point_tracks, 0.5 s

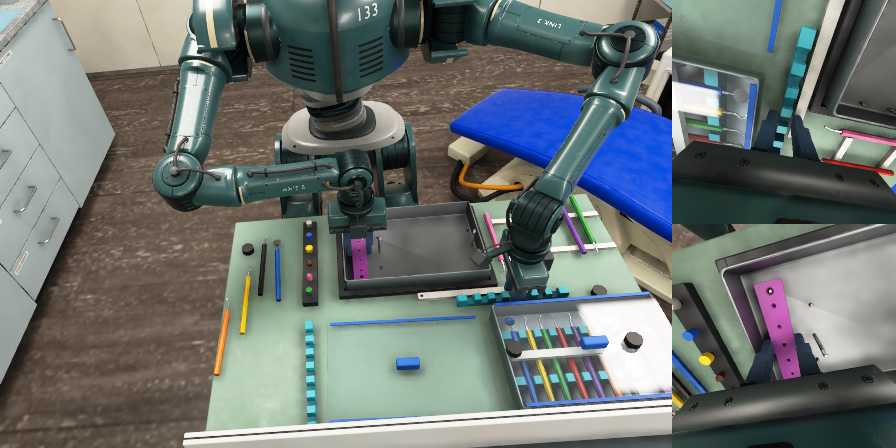R 47 50 1016, 7 69 72, 100 -8 -3, 30. L 329 128 910, 9 68 72, -3 -72 69, 22. Base. Camera 1647, -8 -69 -72
0: (355.4, 205.8, 0.929)
1: (346.0, 247.9, 1.016)
2: (369.8, 246.1, 1.015)
10: (524.7, 250.0, 0.823)
11: (509.1, 282.6, 0.924)
12: (515.4, 301.0, 0.896)
base: (0.000, 0.000, 0.000)

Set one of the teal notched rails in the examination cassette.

0: (355.3, 205.8, 0.929)
1: (342.3, 248.1, 1.017)
2: (373.4, 245.8, 1.015)
10: (524.7, 249.9, 0.823)
11: (510.7, 287.3, 0.917)
12: (513.7, 296.1, 0.903)
